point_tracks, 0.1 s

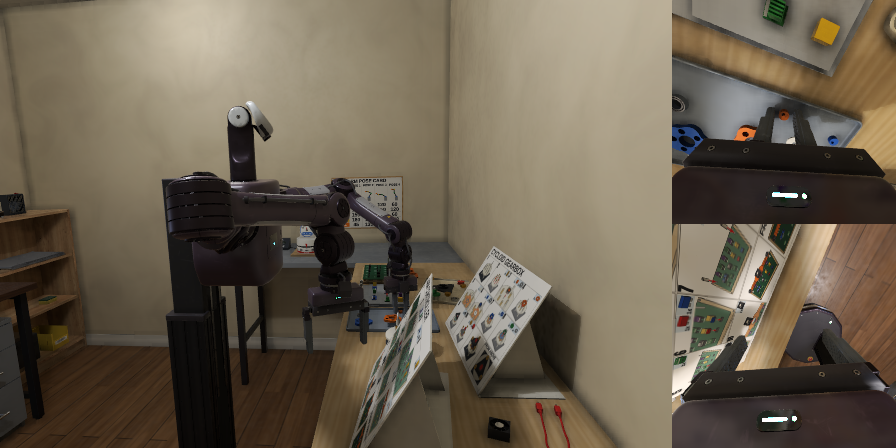R 2 253 860, 3 99 15, -95 8 -30, 110. L 231 306 1434, 3 99 15, 99 -6 14, 26. Base. Camera 545, -3 -99 -15
0: (334.4, 287.0, 0.841)
1: (364.3, 336.1, 0.879)
2: (306.7, 345.9, 0.840)
10: (399.3, 276.2, 1.416)
11: (405.9, 308.1, 1.438)
12: (393.4, 309.2, 1.431)
base: (0.000, 0.000, 0.000)

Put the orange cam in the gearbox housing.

0: (334.4, 287.0, 0.841)
1: (364.3, 336.0, 0.879)
2: (306.6, 345.9, 0.840)
10: (399.3, 276.2, 1.417)
11: (402.4, 308.4, 1.436)
12: (397.0, 308.9, 1.433)
